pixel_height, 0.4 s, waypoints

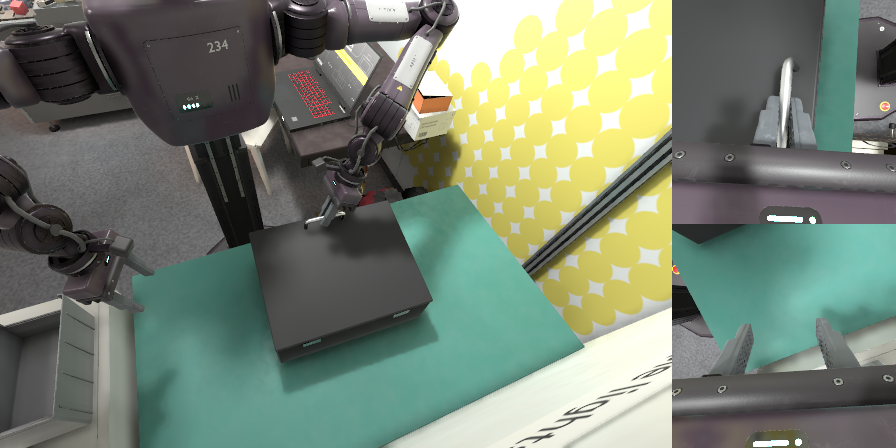R -330 587 253, 28 96 2, 6 0 -100, 62. L 8 662 483, -39 87 -30, -32 18 93, 10. Base. Camera 848, 5 82 58, 100 -6 0

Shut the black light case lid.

R140288262500500500500 L323219182500499501491 B500500500
